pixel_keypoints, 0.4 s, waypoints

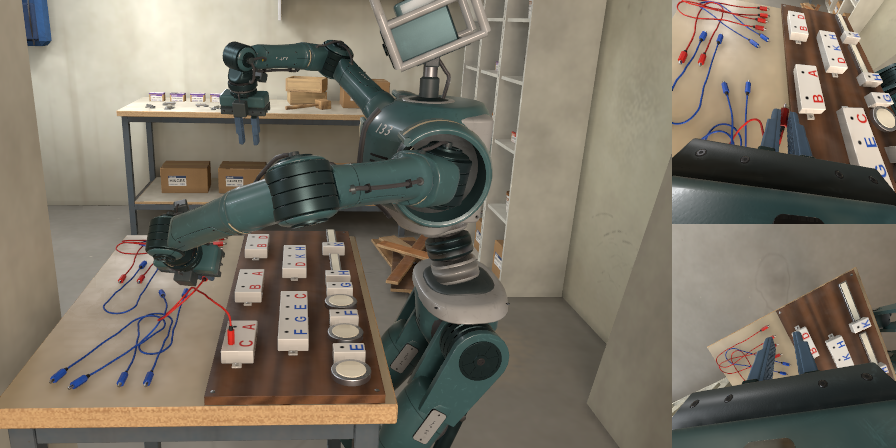R -216 -212 1553, 3 84 55, 98 8 -18, 26. L -250 95 1192, 10 35 93, 99 7 -13, 11. Base. Camera 1432, 3 -95 -31

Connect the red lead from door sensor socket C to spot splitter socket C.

R408304500 L387505512396551506383552499 B500500500
